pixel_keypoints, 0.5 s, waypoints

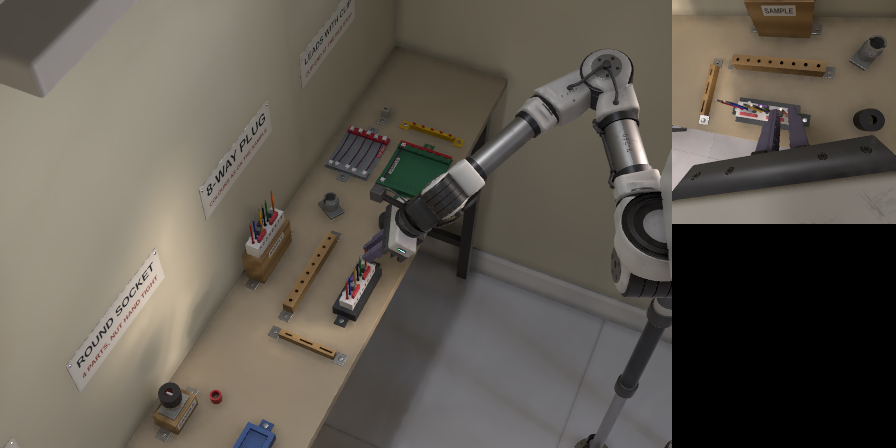R 67 54 1792, -56 46 69, 11 -78 61, 13. Camera 1534, -3 -62 -79

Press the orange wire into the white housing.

R586481483546536484548516484
